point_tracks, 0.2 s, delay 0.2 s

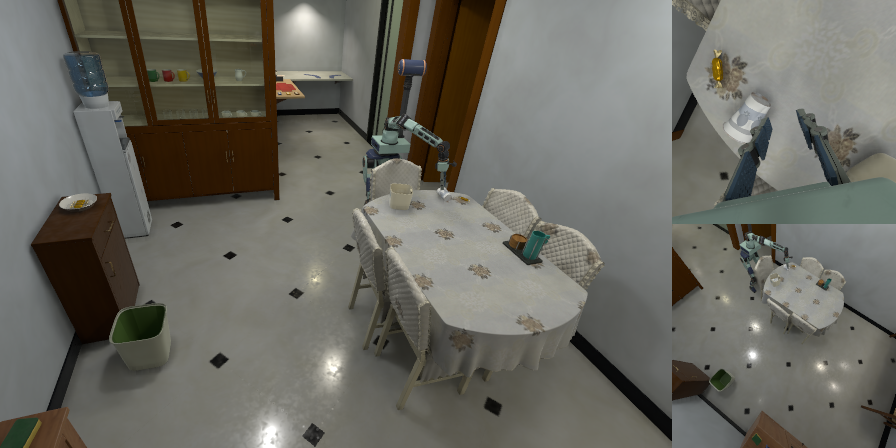R 761 -275 2527, 13 87 47, -43 48 -76, 46. Base. Camera 2031, 6 -83 -55
0: (442.3, 168.4, 2.471)
1: (443.1, 182.5, 2.552)
2: (441.2, 186.2, 2.502)
base: (0.000, 0.000, 0.000)

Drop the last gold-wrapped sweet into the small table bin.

0: (456.4, 169.0, 2.512)
1: (457.4, 183.1, 2.590)
2: (454.4, 186.6, 2.541)
